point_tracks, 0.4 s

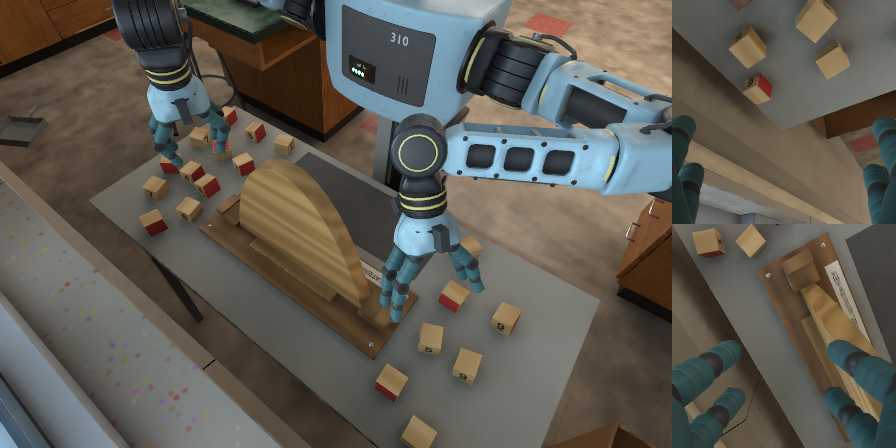R -241 -134 667, -4 55 83, 90 -34 27, 56, tips 19 -36 131, 19 36 131, -19 36 131, -19 -36 131. L 139 99 570, 17 89 43, 94 -28 20, 112, tips 19 66 131, 19 -66 131, -19 -66 131, -19 66 131. Base. Camera 1520, -1 -61 -79
0: (173.5, 85.5, 0.567)
1: (172.5, 151.0, 0.657)
2: (216.5, 138.5, 0.677)
3: (0.019, -0.036, 0.131)
4: (0.019, 0.036, 0.131)
5: (-0.019, 0.036, 0.131)
6: (-0.019, -0.036, 0.131)
10: (423.8, 217.6, 0.519)
11: (469.0, 277.1, 0.583)
12: (388.9, 305.1, 0.557)
13: (0.019, 0.066, 0.131)
14: (0.019, -0.066, 0.131)
15: (-0.019, -0.066, 0.131)
16: (-0.019, 0.066, 0.131)
base: (0.000, 0.000, 0.000)

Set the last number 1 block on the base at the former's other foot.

0: (167.1, 99.0, 0.586)
1: (169.4, 164.0, 0.673)
2: (206.5, 142.6, 0.703)
3: (0.019, -0.035, 0.131)
4: (0.019, 0.035, 0.131)
5: (-0.019, 0.035, 0.131)
6: (-0.019, -0.035, 0.131)
